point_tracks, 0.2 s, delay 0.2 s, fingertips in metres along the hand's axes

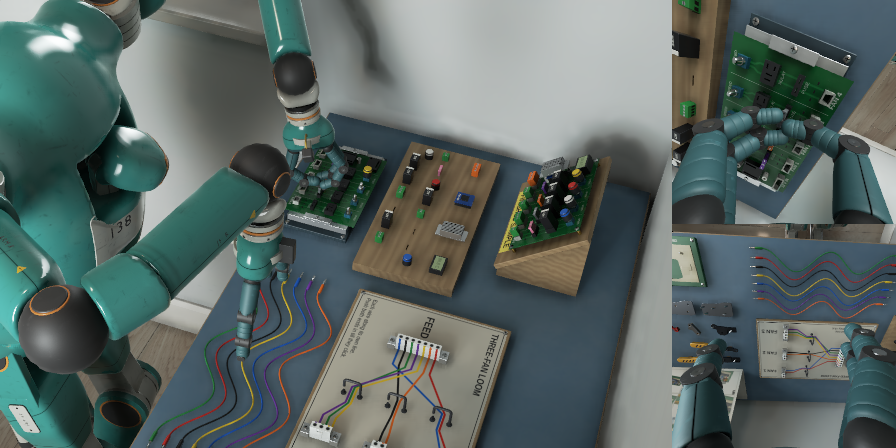R -101 112 1487, -5 73 68, 24 -65 72, 126, tips 0 -75 146, 12 74 147, -12 74 147. L -28 -70 2015, 17 77 61, -98 12 13, 0, tips 0 6 129, 12 -9 131, -12 -2 128. Base. Camera 1357, 5 -73 -68
0: (258.7, 242.0, 1.406)
1: (242.2, 347.4, 1.435)
2: (273.9, 269.7, 1.540)
3 thumb: (0.000, -0.075, 0.146)
4 index: (0.012, 0.074, 0.147)
5 middle: (-0.012, 0.074, 0.147)
10: (306.5, 129.2, 1.942)
11: (313.7, 184.9, 2.017)
12: (324.6, 183.5, 2.014)
13 thumb: (0.000, 0.006, 0.129)
14 index: (0.012, -0.009, 0.131)
15 middle: (-0.012, -0.002, 0.128)
base: (0.000, 0.000, 0.000)

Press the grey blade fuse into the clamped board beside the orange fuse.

0: (259.0, 242.5, 1.406)
1: (242.4, 347.9, 1.435)
2: (274.1, 270.1, 1.541)
10: (306.5, 129.8, 1.943)
11: (312.2, 185.6, 2.018)
12: (325.8, 183.9, 2.015)
13 thumb: (0.000, 0.012, 0.129)
14 index: (0.012, -0.015, 0.130)
15 middle: (-0.012, -0.008, 0.128)
